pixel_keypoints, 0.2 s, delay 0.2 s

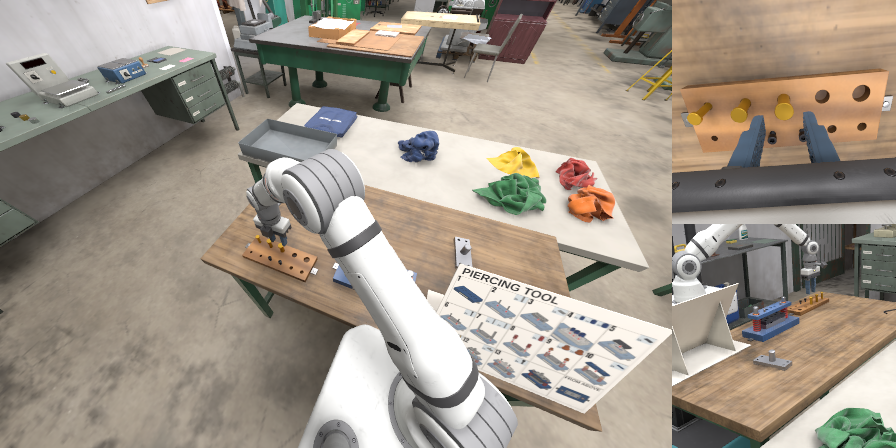R -208 59 812, 1 63 78, 93 29 -24, 38. Base. Camera 766, 0 -62 -79

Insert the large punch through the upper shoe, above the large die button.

R435494512436521510450529510 B500500500
